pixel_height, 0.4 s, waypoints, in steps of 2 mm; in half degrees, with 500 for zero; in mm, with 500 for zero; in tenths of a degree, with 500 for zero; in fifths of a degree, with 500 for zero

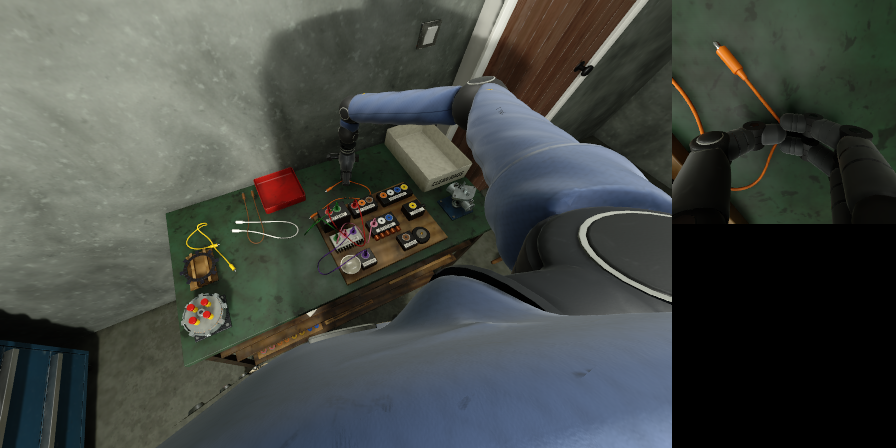R 44 915 806, 0 100 0, 4 0 100, 0, tips 0 -9 158, 15 5 160, -15 5 160. Base. Head -24 58. Camera 1742, 0 85 52, 100 0 0

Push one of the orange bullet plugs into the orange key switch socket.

R345179414500500500500t500501497i500501498m500501498 B500500500
